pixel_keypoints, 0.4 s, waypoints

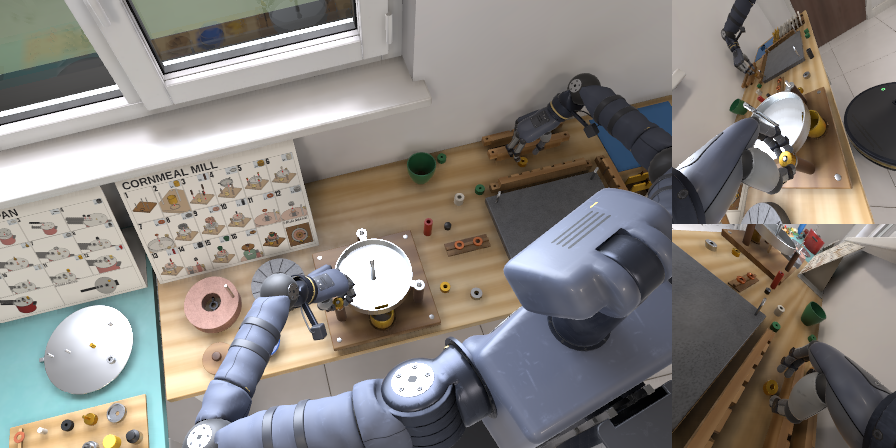R 501 -187 1487, 9 48 88, -97 24 -3, 36, tips 15 22 124, 24 73 125, 7 72 125, -10 40 66, -22 39 59. L 3 176 1259, 9 47 88, -81 54 -21, 15, tips 16 -33 123, 25 -63 125, 5 -63 124, -10 -42 56, -22 -42 51. Base. Camera 1307, -9 -47 -88

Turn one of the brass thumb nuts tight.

R698350500699388500677397500t500500500i500500500m500500500r500500500l500500500 L496584501496614505505616496t503467484i497517493m500517492r500500500l500500500 B500500500
